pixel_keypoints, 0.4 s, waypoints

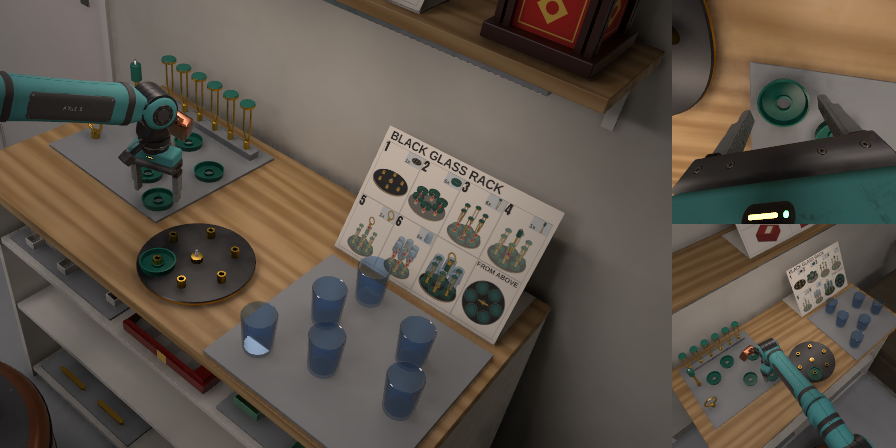R -415 -79 1643, -11 77 63, -94 -29 19, 90. Base. Camera 1064, 11 -77 -63

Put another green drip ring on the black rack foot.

R319395508 B500500500
